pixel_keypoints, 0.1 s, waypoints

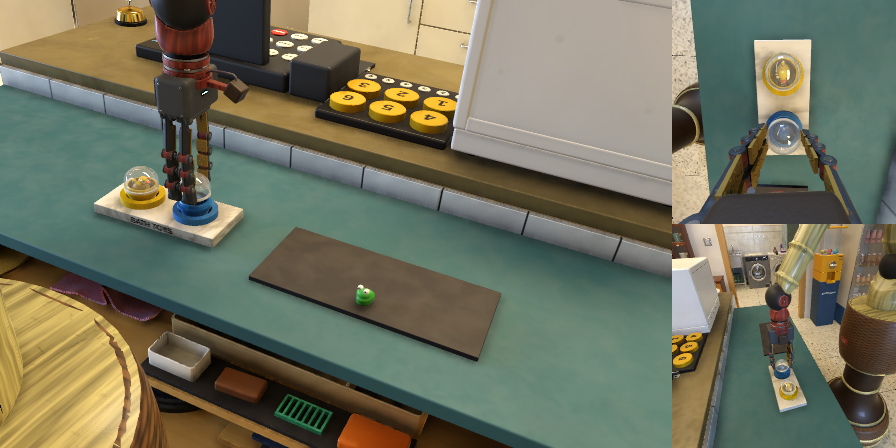R -224 -68 968, -8 83 55, 33 -50 80, 53. Camera 568, 8 -83 -55

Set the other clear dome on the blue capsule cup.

R353333503346454505369425501
